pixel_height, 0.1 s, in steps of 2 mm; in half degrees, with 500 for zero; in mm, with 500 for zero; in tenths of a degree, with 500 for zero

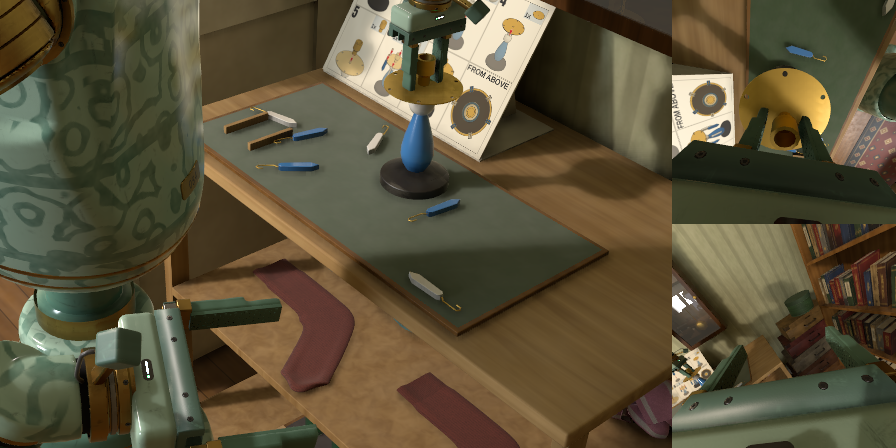R -18 572 635, 95 7 29, 27 25 -93, 110. L 164 733 1490, 0 100 0, -81 0 -58, 44. Base. Camera 1656, 2 56 83, 100 -4 0

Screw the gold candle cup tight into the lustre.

R281371542 L422074464 B500500500
